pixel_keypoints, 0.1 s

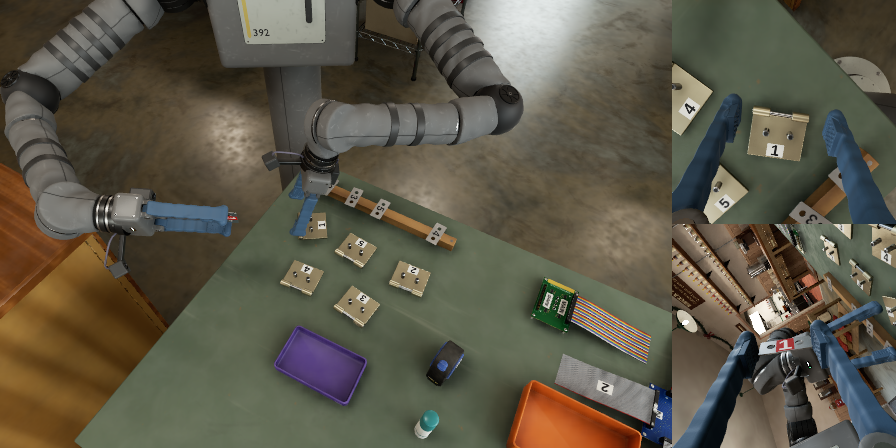R -199 -5 767, 99 7 12, -14 28 95, 54. L -82 -27 960, -30 57 76, -8 -81 58, 84. Camera 826, 0 -58 -81

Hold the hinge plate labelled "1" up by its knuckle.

R313485503382483505386505495 L476433513461459511462515512
